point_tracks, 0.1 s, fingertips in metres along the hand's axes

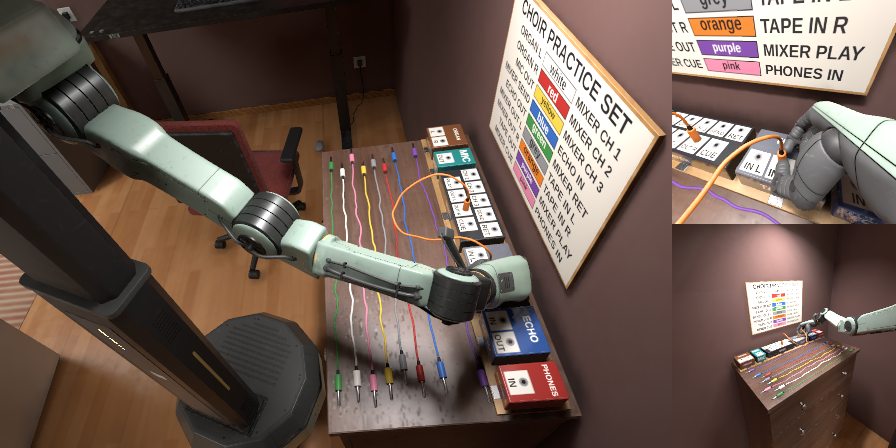R 316 95 833, 7 9 99, 99 -10 -7, 5, tips 22 39 129, 24 71 131, 8 54 76, -14 51 68. Base. Camera 797, -12 -64 -76
0: (507.6, 270.7, 0.714)
1: (481.2, 269.4, 0.834)
2: (493.2, 268.3, 0.832)
3 thumb: (0.022, 0.039, 0.129)
4 index: (0.024, 0.071, 0.131)
5 middle: (0.008, 0.054, 0.076)
6 ring: (-0.014, 0.051, 0.068)
base: (0.000, 0.000, 0.000)

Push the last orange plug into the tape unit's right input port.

0: (509.3, 271.7, 0.705)
1: (480.7, 270.5, 0.825)
2: (496.3, 269.0, 0.823)
3 thumb: (0.023, 0.035, 0.129)
4 index: (0.023, 0.078, 0.130)
5 middle: (0.008, 0.052, 0.085)
6 ring: (-0.014, 0.049, 0.076)
